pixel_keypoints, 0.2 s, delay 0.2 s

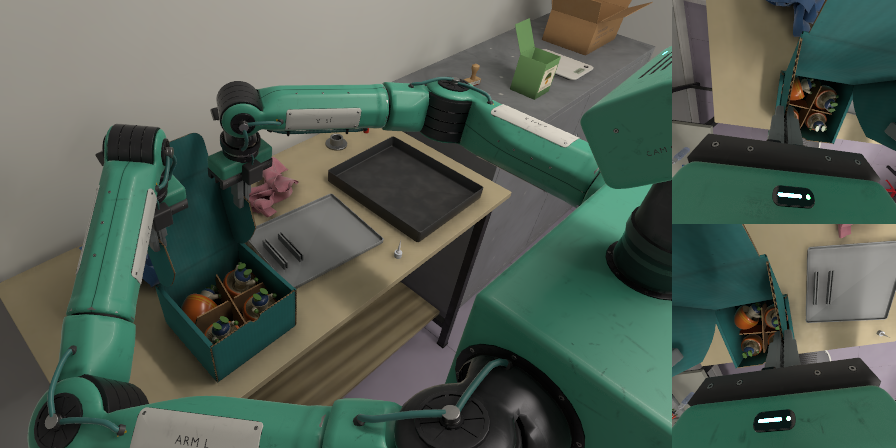R -184 -48 972, -13 68 73, 72 -44 54, 3. L -313 32 876, -12 67 73, 73 -44 52, 2. Base. Camera 906, 4 -74 -68

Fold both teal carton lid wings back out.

R392374516392457505405448508 L300433516321509506312516509 B500500500
